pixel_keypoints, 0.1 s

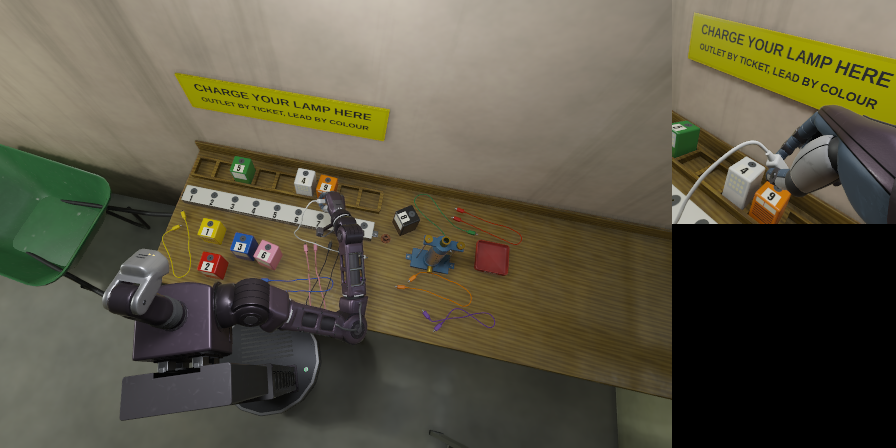R -48 -75 1230, -46 -7 89, 2 -100 -7, 3, tips 13 28 104, 13 50 105, 6 38 52, -9 36 47, -18 35 43. Base. Camera 1387, -1 -37 -93

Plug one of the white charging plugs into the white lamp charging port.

R500450538480455530481449531t502516494i502486496m500500500r500500500l501499500 B500500500
